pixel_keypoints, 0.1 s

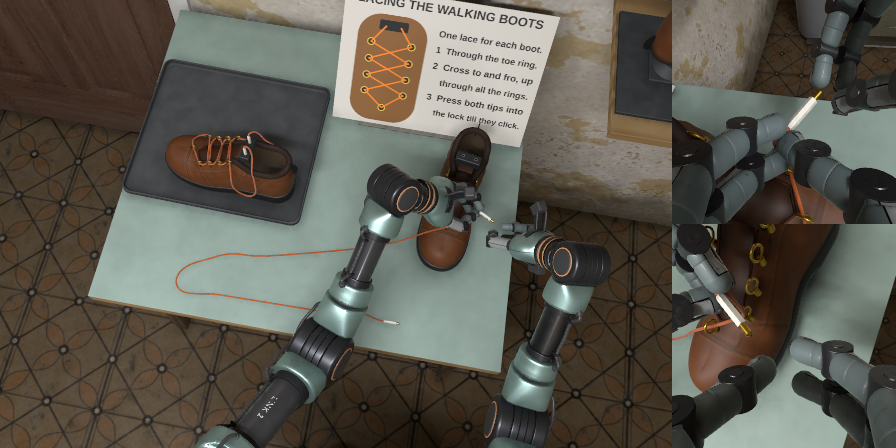R 315 19 1342, -32 -19 93, 94 -12 31, 8, tips 0 -13 145, 12 12 147, -12 12 146. L 260 -26 1336, 70 13 71, -1 98 -18, 0, tips 0 4 146, 12 -6 147, -12 -2 147. Base. Camera 2144, 1 -36 -93

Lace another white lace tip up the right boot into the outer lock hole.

R700534499661517502672512499t500501500i500500500m500500500 L592462493635484487633470489t500494497i500505498m500504498 B500500500
